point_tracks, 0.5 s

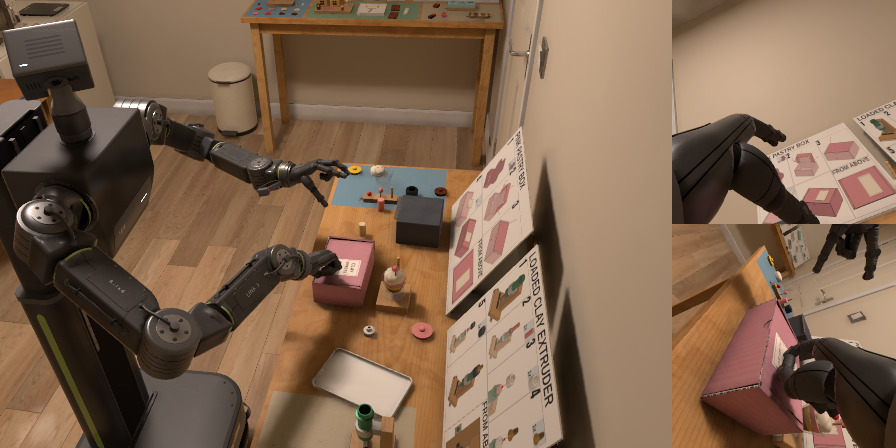R -7 130 1418, 53 68 51, 40 -73 56, 0, tips 27 66 79, 24 93 102, 5 34 54, -8 32 49, -18 32 46. L -4 -85 1490, 79 60 -9, -49 71 50, 81, tips 12 10 103, 20 -86 105, 6 -90 105, -8 -33 56, -18 -33 50. Base. Camera 1029, -4 -79 -61
0: (302.8, 245.2, 1.356)
1: (330.0, 283.3, 1.413)
2: (333.5, 276.4, 1.424)
3: (0.027, 0.066, 0.079)
4: (0.024, 0.093, 0.102)
5: (0.005, 0.034, 0.054)
6: (-0.008, 0.032, 0.049)
7: (-0.018, 0.032, 0.046)
10: (294.1, 157.9, 1.501)
11: (323.4, 202.9, 1.516)
12: (343.7, 171.8, 1.465)
13: (0.012, 0.010, 0.103)
14: (0.020, -0.086, 0.105)
15: (0.006, -0.090, 0.105)
16: (-0.008, -0.033, 0.056)
17: (-0.018, -0.033, 0.050)
base: (0.000, 0.000, 0.000)

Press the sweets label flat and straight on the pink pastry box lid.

0: (294.4, 242.1, 1.356)
1: (321.9, 280.3, 1.412)
2: (325.4, 273.5, 1.424)
4: (0.024, 0.092, 0.102)
5: (0.004, 0.034, 0.054)
10: (294.3, 158.2, 1.502)
11: (323.6, 203.2, 1.516)
12: (343.9, 172.1, 1.465)
13: (0.012, 0.010, 0.104)
14: (0.020, -0.088, 0.105)
15: (0.006, -0.089, 0.105)
17: (-0.018, -0.033, 0.049)
